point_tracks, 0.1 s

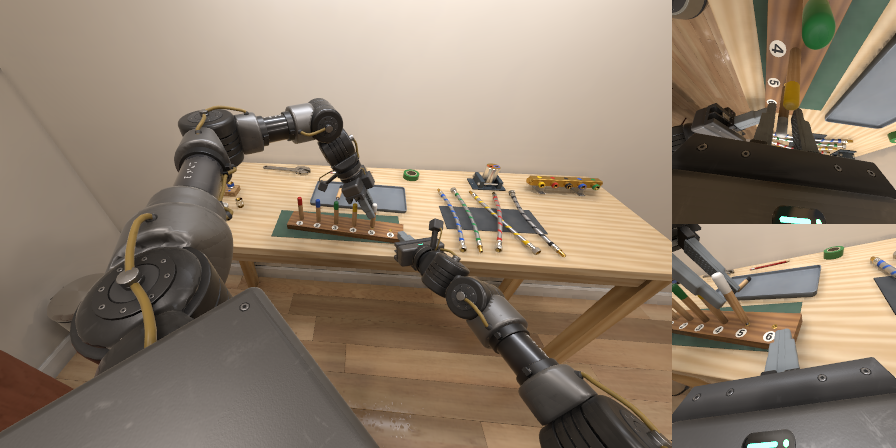R 187 34 734, -20 -35 92, 98 -13 16, 0. L 101 -37 742, 48 73 49, 23 -64 73, 23. Camera 535, 0 -76 -65
0: (422.6, 254.8, 0.624)
1: (397.8, 235.7, 0.733)
2: (404.5, 234.7, 0.736)
10: (351.4, 175.5, 0.684)
11: (371.3, 205.5, 0.758)
12: (369.3, 214.5, 0.726)

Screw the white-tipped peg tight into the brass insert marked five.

0: (422.7, 256.1, 0.628)
1: (398.1, 237.5, 0.737)
2: (404.7, 236.6, 0.740)
10: (359.6, 173.3, 0.675)
11: (372.5, 205.4, 0.757)
12: (370.6, 214.4, 0.726)
